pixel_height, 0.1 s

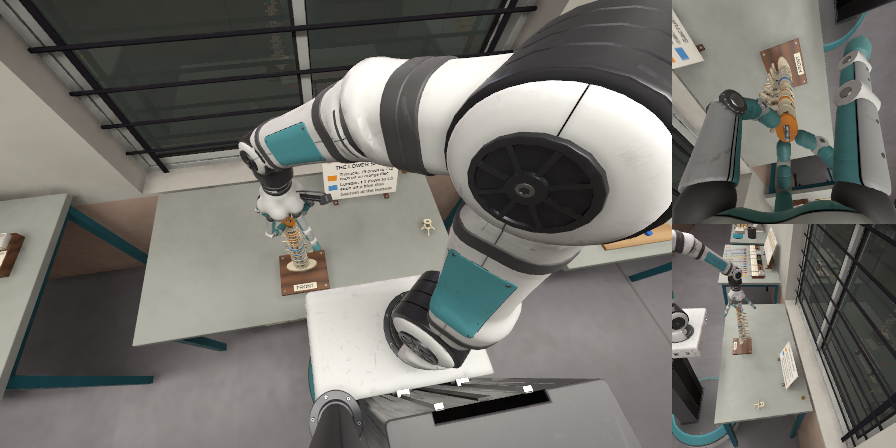R -117 602 337, 0 100 0, -88 0 -47, 27, tips 0 -21 132, 97 -31 142, 12 18 132, -13 17 132, -102 -33 139. Base. Camera 981, 0 88 48, 100 0 0

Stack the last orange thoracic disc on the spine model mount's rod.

R288223362500500500485t500503498i504498496m498498499r502499499l499500499 B500500500
